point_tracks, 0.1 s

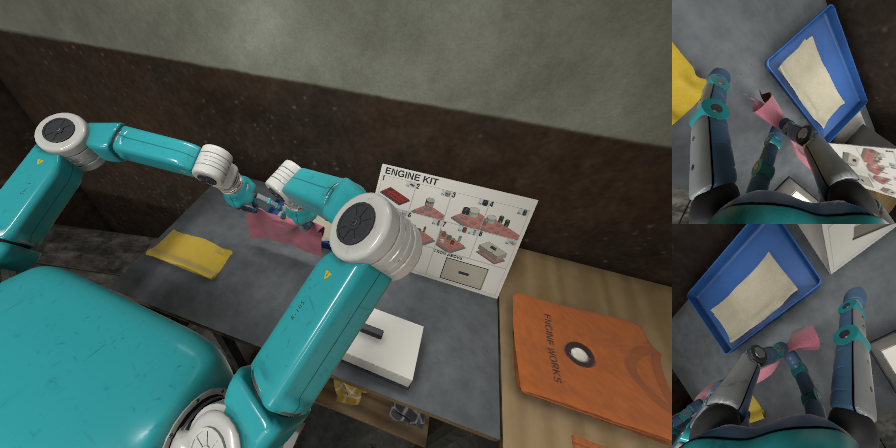R -71 -10 818, 13 35 93, -19 93 -32, 0, tips 0 -3 123, 81 0 120, 0 10 123, -76 0 122. L -230 -51 852, 17 35 92, 17 -93 32, 0, tips 0 2 125, 75 0 122, 0 -9 129, -76 0 122. Base. Camera 782, 3 -69 -72
0: (298.1, 200.6, 0.706)
1: (309.6, 215.7, 0.821)
2: (308.0, 222.5, 0.815)
3: (0.000, -0.003, 0.123)
4: (0.081, 0.000, 0.120)
5: (0.000, 0.010, 0.123)
6: (-0.076, 0.000, 0.122)
10: (232.7, 184.8, 0.742)
11: (254.1, 201.5, 0.856)
12: (252.3, 208.0, 0.849)
13: (0.000, 0.002, 0.125)
14: (0.075, 0.000, 0.122)
15: (0.000, -0.009, 0.129)
16: (-0.076, 0.000, 0.122)
base: (0.000, 0.000, 0.000)

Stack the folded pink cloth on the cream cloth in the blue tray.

0: (304.2, 193.7, 0.726)
1: (315.3, 207.6, 0.842)
2: (313.9, 214.3, 0.836)
3: (0.000, 0.009, 0.116)
4: (0.086, 0.000, 0.117)
5: (0.000, -0.009, 0.112)
10: (239.7, 178.7, 0.763)
11: (260.7, 193.9, 0.877)
12: (259.2, 200.3, 0.872)
13: (0.000, -0.014, 0.115)
15: (0.000, 0.019, 0.112)
